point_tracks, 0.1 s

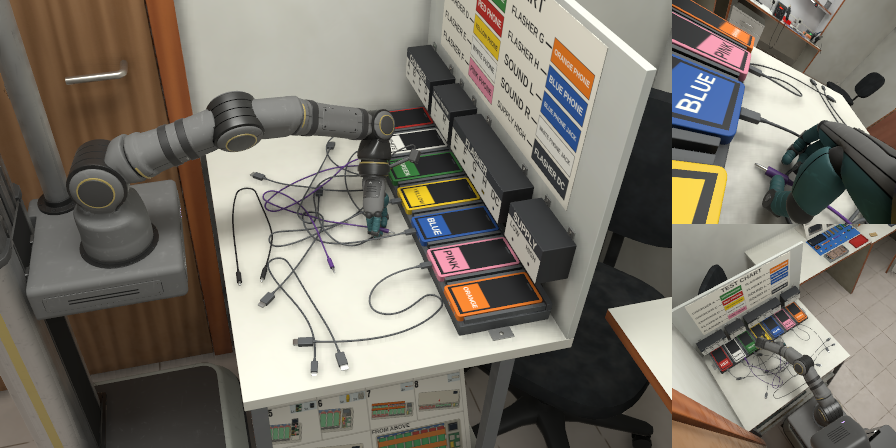R 94 17 1451, 20 78 59, -31 62 -72, 8, tips 14 25 91, 15 54 92, 5 36 63. Base. Camera 1760, -1 -76 -65
0: (371.2, 183.3, 1.381)
1: (382.7, 226.9, 1.461)
2: (379.1, 235.5, 1.441)
3: (0.014, 0.025, 0.091)
4: (0.015, 0.054, 0.092)
5: (0.005, 0.036, 0.063)
base: (0.000, 0.000, 0.000)

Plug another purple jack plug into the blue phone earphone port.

0: (371.2, 184.8, 1.383)
1: (382.9, 228.2, 1.464)
2: (379.3, 236.8, 1.444)
3: (0.014, 0.025, 0.090)
4: (0.015, 0.054, 0.091)
